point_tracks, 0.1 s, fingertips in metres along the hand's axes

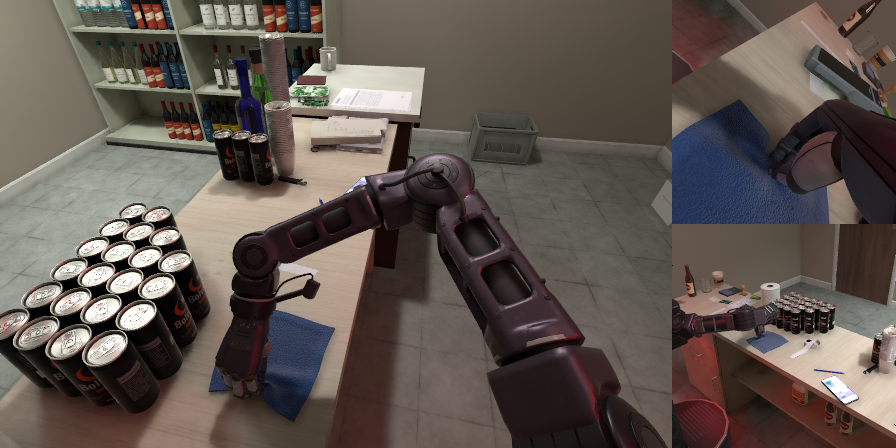R -117 241 538, 2 78 62, -25 60 -76, 0, tips 12 33 103, 17 46 105, 3 45 104, -10 42 103, -23 43 92. Camera 536, -2 -78 -62
0: (243.6, 334.8, 0.464)
1: (260.4, 375.2, 0.546)
2: (255.0, 387.6, 0.531)
3 thumb: (0.012, 0.033, 0.103)
4 index: (0.017, 0.046, 0.105)
5 middle: (0.003, 0.045, 0.104)
6 ring: (-0.010, 0.042, 0.103)
7 little: (-0.023, 0.043, 0.092)

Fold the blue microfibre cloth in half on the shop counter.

0: (242.3, 323.9, 0.457)
1: (259.6, 366.4, 0.539)
2: (254.0, 378.7, 0.523)
3 thumb: (0.014, 0.049, 0.096)
4 index: (0.017, 0.035, 0.101)
5 middle: (0.003, 0.042, 0.102)
6 ring: (-0.010, 0.041, 0.102)
